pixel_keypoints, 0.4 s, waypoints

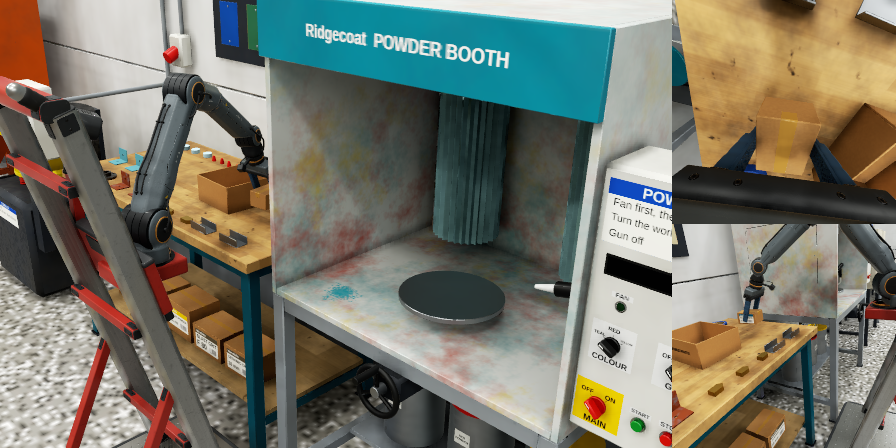R -252 -101 2774, 21 76 61, -78 -24 58, 80. Camera 1923, 0 -92 -38

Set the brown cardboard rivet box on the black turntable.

R424404494441447496424440493
